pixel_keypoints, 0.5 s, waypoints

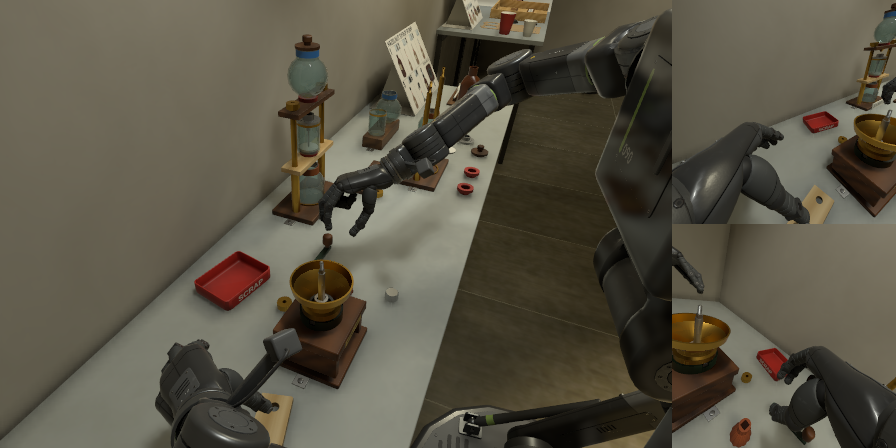R 11 4 858, -32 90 30, -94 -28 -17, 35, tips 14 22 125, 24 72 126, 7 72 125, -10 40 66, -21 39 59. L -135 196 557, 18 37 91, 80 49 -35, 96, tips 15 12 123, 21 -106 124, 4 -106 125, -13 -107 122, -28 -104 102. Base. Camera 650, 2 -81 -58

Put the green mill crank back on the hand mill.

R505405659508487632484477663t501496500i500503500m500503500r500500500l500500500 L348718501 B500500500
